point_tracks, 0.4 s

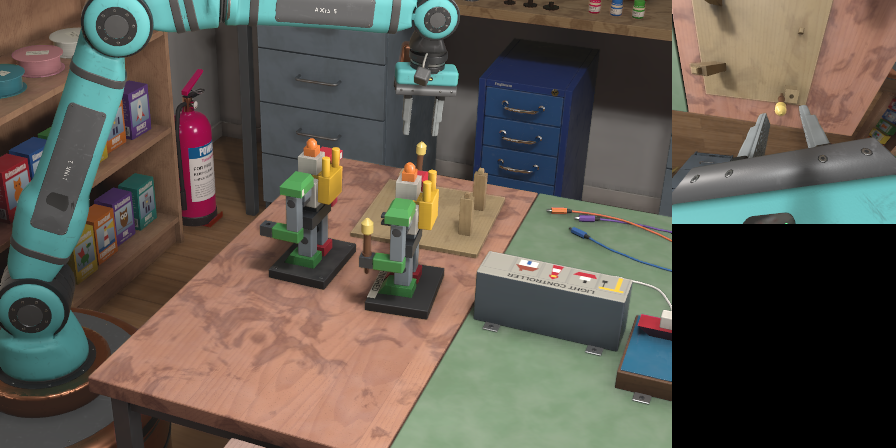R 158 -180 2008, -6 88 48, -100 -4 -6, 43. Camera 937, 0 -88 -48
0: (426.1, 66.2, 1.950)
1: (436.1, 127.6, 2.009)
2: (402.9, 126.1, 2.006)

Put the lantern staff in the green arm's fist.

0: (428.2, 69.2, 1.960)
1: (438.2, 130.0, 2.019)
2: (405.1, 128.7, 2.015)
